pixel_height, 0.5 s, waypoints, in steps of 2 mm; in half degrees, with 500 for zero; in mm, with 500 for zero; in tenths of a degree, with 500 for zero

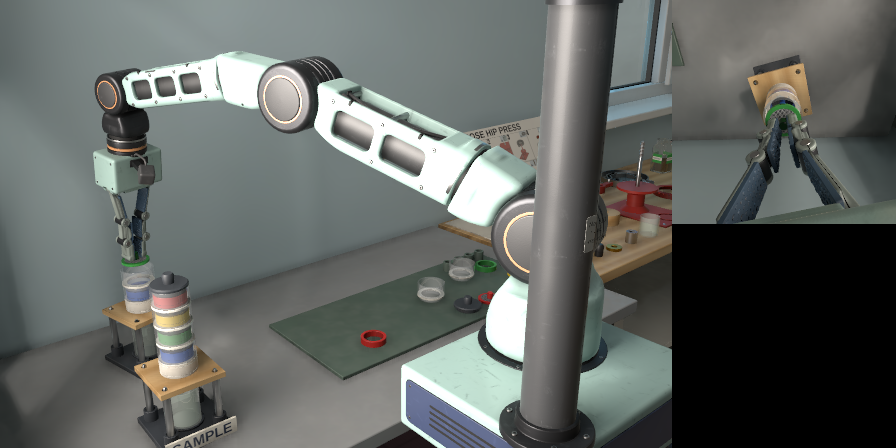R -372 434 1123, -10 99 10, -63 1 -78, 11. Base. Camera 1436, -1 34 94, 100 3 0

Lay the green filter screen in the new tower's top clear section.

R134250498499500500497 B500500500
